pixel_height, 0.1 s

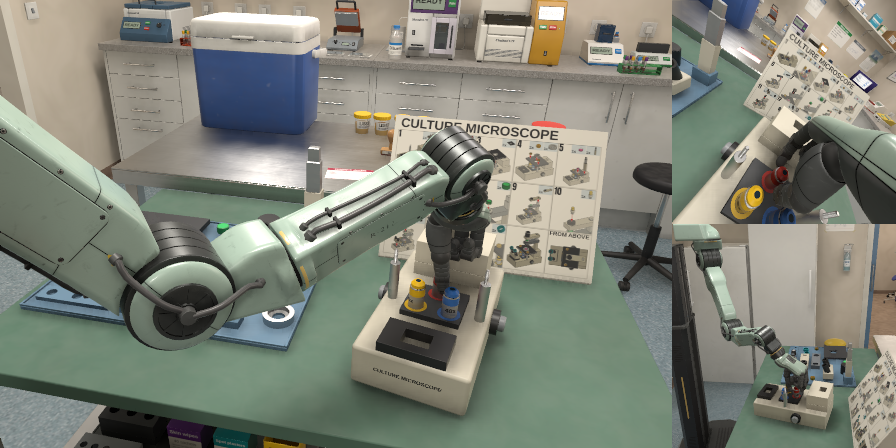R 181 442 708, 1 100 1, 41 -1 91, 14, tips 13 33 149, 28 78 150, 9 54 83, -13 50 75. Camera 561, 1 45 89, 100 -3 0

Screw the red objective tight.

R442273119500500500489t489508500i510492500m500500500r500500500
